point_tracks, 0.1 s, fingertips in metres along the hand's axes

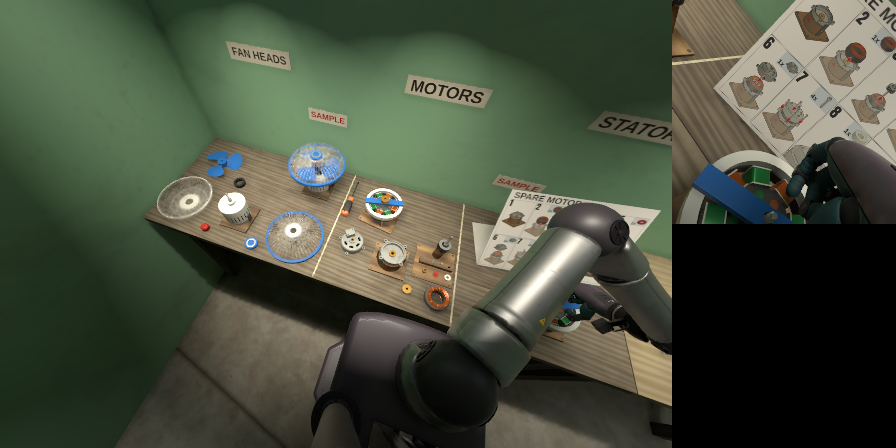R 685 243 748, 0 52 85, -3 -85 52, 17, tips 17 24 106, 17 69 108, 6 44 74, -10 41 65, -21 39 59. Base. Camera 874, 0 -52 -85
0: (596.8, 292.0, 0.645)
1: (564.1, 309.5, 0.738)
2: (557.9, 296.9, 0.757)
3 thumb: (0.017, 0.024, 0.106)
4 index: (0.017, 0.069, 0.108)
5 middle: (0.006, 0.044, 0.074)
6 ring: (-0.010, 0.041, 0.065)
7 little: (-0.021, 0.039, 0.059)
base: (0.000, 0.000, 0.000)

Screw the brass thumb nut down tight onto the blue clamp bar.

0: (608.8, 287.9, 0.616)
1: (573.1, 306.7, 0.709)
2: (566.3, 293.5, 0.728)
